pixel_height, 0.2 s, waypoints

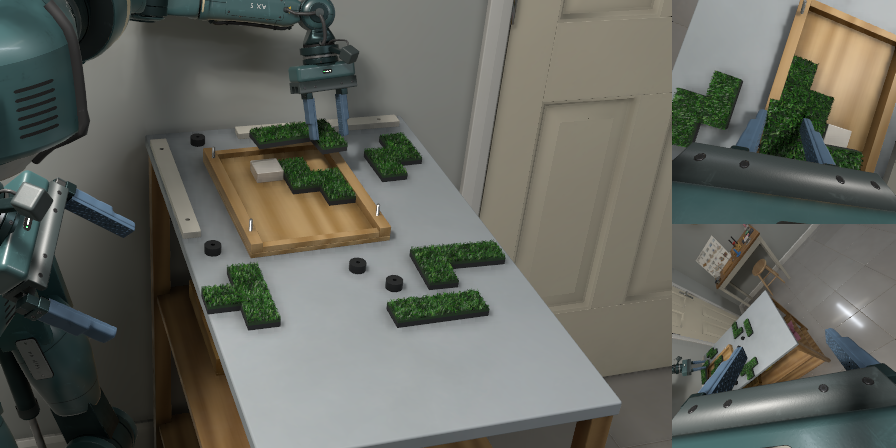R -175 634 897, 77 59 25, -2 40 -92, 110. L 52 913 1782, 18 91 -37, -91 0 -42, 47. Base. Camera 1001, 4 53 85, 100 -7 0

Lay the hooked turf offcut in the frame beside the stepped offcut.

R110276368 L320130087500512500490 B500500500
